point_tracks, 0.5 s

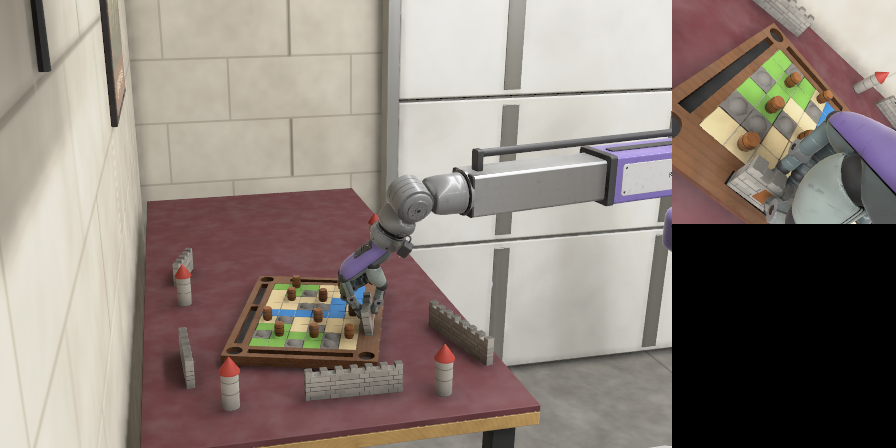R 55 156 1472, 19 89 41, -98 13 16, 9, tips 14 34 122, 24 58 122, 6 58 123, -8 29 65, -17 31 56. Base. Camera 672, -1 -95 -32
0: (353.6, 250.4, 1.422)
1: (372.8, 306.7, 1.469)
2: (357.4, 308.4, 1.474)
3: (0.014, 0.034, 0.122)
4: (0.024, 0.058, 0.122)
5: (0.006, 0.058, 0.123)
6: (-0.008, 0.029, 0.065)
7: (-0.017, 0.031, 0.056)
base: (0.000, 0.000, 0.000)

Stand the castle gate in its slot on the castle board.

0: (368.6, 251.7, 1.426)
1: (374.4, 311.1, 1.470)
2: (363.5, 311.1, 1.471)
3: (0.015, 0.054, 0.115)
4: (0.022, 0.051, 0.119)
5: (0.006, 0.046, 0.118)
6: (-0.008, 0.029, 0.063)
7: (-0.016, 0.031, 0.057)
